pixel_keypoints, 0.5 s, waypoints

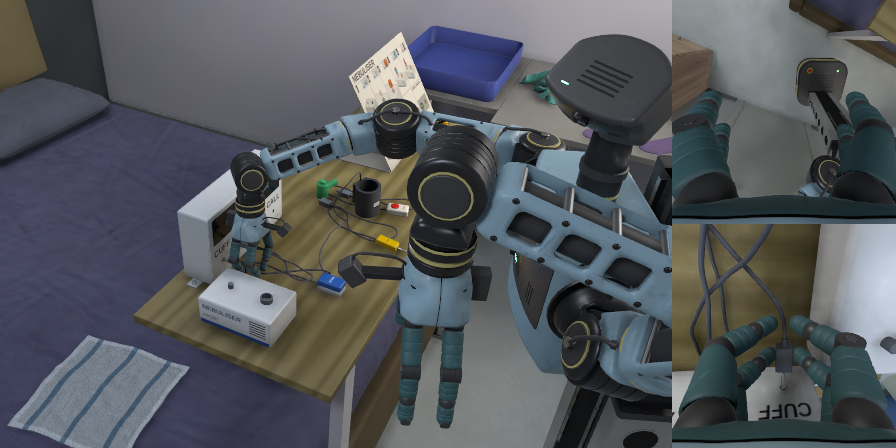R -178 91 1373, -4 86 50, -41 45 -80, 10, tips 18 -13 131, 19 13 131, -19 15 132, -19 -15 132. L 89 139 663, -4 81 58, 6 -58 81, 112, tips 19 66 131, 19 -66 131, -19 -66 131, -19 66 131. Base. Camera 932, 4 -81 -58

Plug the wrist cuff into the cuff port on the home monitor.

R413489501418558499412565503t500500500i500501500m500481492r500519492 L600566501 B500500500
